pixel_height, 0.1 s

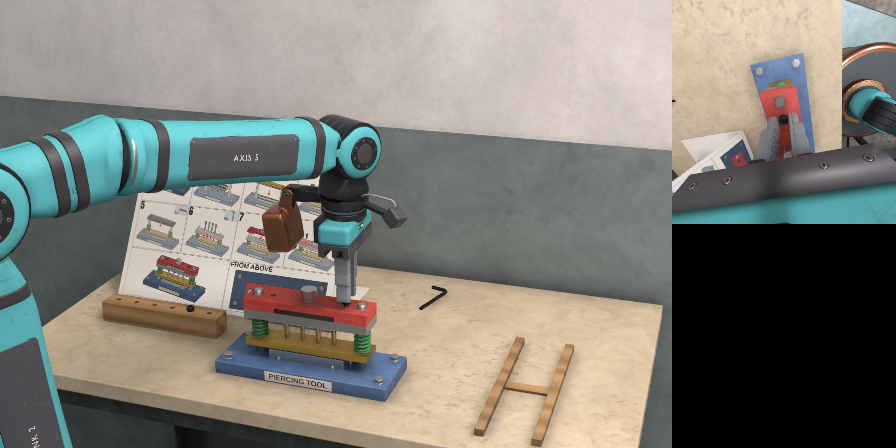R 7 630 1412, 0 100 0, -33 0 -95, 16. Camera 776, 0 35 94, 100 1 0

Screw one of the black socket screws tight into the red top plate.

R345292143500448500500
